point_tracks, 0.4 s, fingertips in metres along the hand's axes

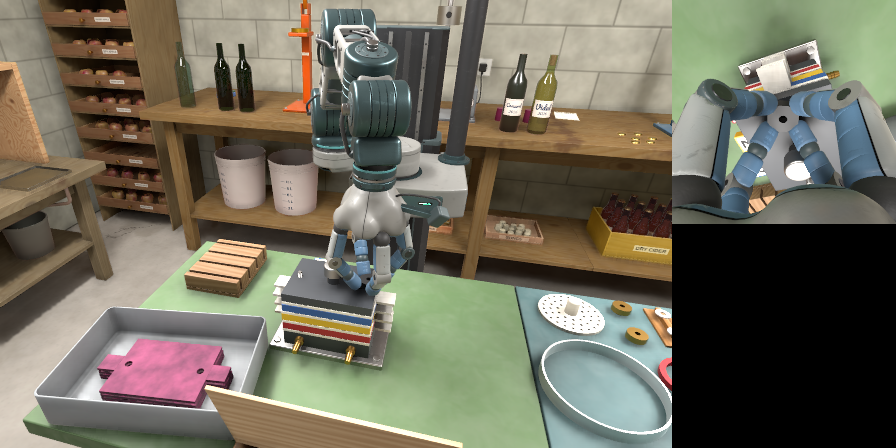R 51 84 642, -1 88 47, -97 10 -20, 23, tips 0 -22 156, 20 0 156, 0 20 157, -22 0 157. Base. Camera 510, 1 -88 -48
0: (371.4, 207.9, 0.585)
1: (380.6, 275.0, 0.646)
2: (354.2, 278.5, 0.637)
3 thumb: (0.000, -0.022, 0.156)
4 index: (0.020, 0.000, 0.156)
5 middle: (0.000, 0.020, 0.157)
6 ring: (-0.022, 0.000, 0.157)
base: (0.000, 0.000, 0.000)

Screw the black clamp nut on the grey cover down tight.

0: (371.3, 208.0, 0.585)
1: (383.4, 274.8, 0.647)
2: (351.3, 278.9, 0.636)
3 thumb: (0.000, -0.025, 0.156)
4 index: (0.026, 0.000, 0.156)
5 middle: (0.000, 0.027, 0.157)
6 ring: (-0.027, 0.000, 0.157)
